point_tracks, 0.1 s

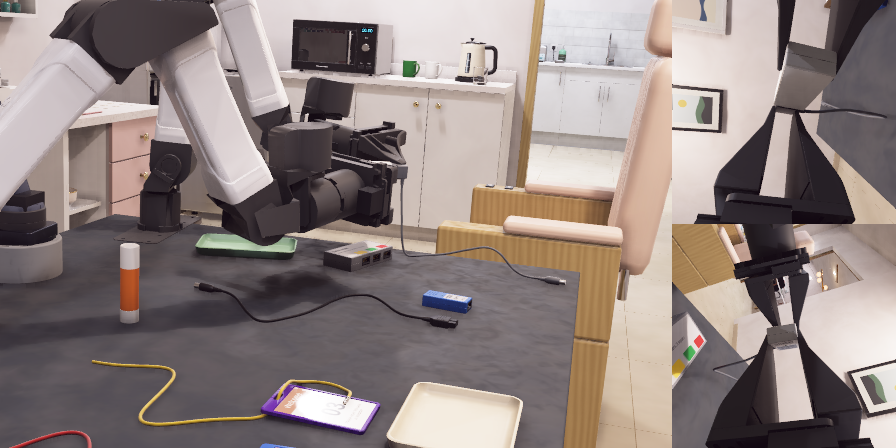R 28 -70 1165, 56 -22 80, 8 -95 -32, 24. L 84 -76 1197, 75 26 -60, -9 95 30, 17. Camera 1116, 6 -97 -22
0: (302.9, 187.5, 1.069)
1: (354.2, 186.6, 1.172)
2: (357.2, 155.0, 1.158)
10: (330.5, 149.4, 1.270)
11: (394.2, 180.9, 1.203)
12: (397.2, 155.0, 1.192)

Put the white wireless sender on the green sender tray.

0: (302.7, 187.3, 1.070)
1: (354.2, 182.9, 1.171)
2: (356.5, 158.5, 1.160)
10: (329.6, 149.3, 1.271)
11: (393.7, 177.2, 1.202)
12: (395.8, 158.4, 1.194)
